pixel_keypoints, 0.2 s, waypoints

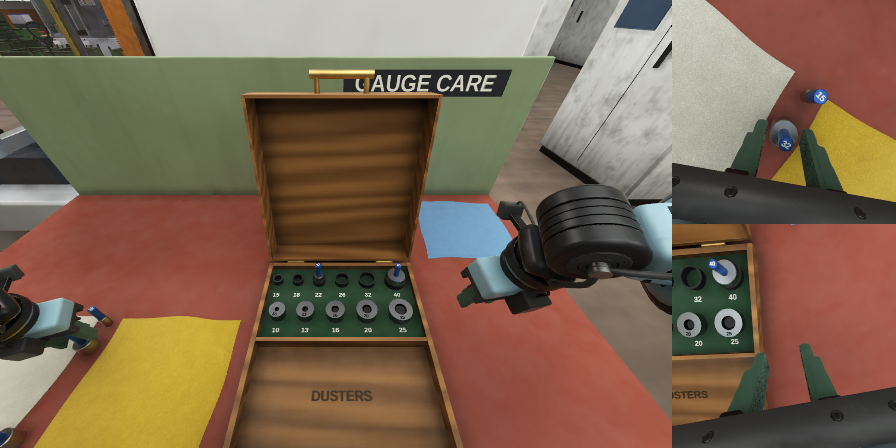R 235 123 415, -4 55 83, 99 -12 12, 34. L -493 215 470, -9 56 82, 94 -23 26, 36. Base. Head 0 41. Camera 518, 0 -75 -66

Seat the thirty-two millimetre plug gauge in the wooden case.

L179645501247665490235671510 B499500500
